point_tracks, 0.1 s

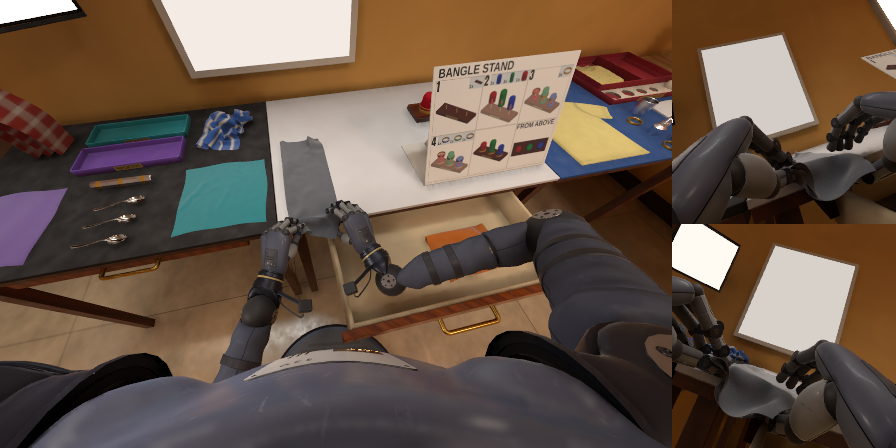R -11 -13 616, -60 -28 75, -11 -90 -43, 35, tips 15 21 124, 21 70 125, 4 71 125, -12 69 122, -28 72 109. L -95 10 587, 33 -46 82, 11 89 45, 0, tips 15 -42 125, 22 -53 126, 6 -53 126, -13 -47 122, -28 -49 109. Base. Head -3 58. Camera 1302, 0 -53 -85
0: (360.7, 231.7, 0.526)
1: (332.0, 227.1, 0.628)
2: (329.6, 208.9, 0.604)
3: (0.015, 0.021, 0.124)
4: (0.021, 0.070, 0.125)
5: (0.004, 0.071, 0.125)
6: (-0.012, 0.069, 0.122)
7: (-0.028, 0.072, 0.109)
10: (273.1, 252.7, 0.488)
11: (299.5, 230.1, 0.592)
12: (298.2, 223.4, 0.583)
13: (0.015, -0.042, 0.125)
14: (0.022, -0.053, 0.126)
15: (0.006, -0.053, 0.126)
16: (-0.013, -0.047, 0.122)
17: (-0.028, -0.049, 0.109)
base: (0.000, 0.000, 0.000)
head: (-0.054, 1.012)

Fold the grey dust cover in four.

0: (360.2, 232.7, 0.522)
1: (330.4, 224.6, 0.618)
2: (328.8, 213.5, 0.604)
3: (0.016, 0.031, 0.122)
4: (0.021, 0.065, 0.124)
5: (0.004, 0.068, 0.124)
6: (-0.012, 0.068, 0.122)
7: (-0.028, 0.071, 0.109)
13: (0.021, -0.084, 0.098)
14: (0.018, -0.026, 0.113)
15: (0.005, -0.040, 0.119)
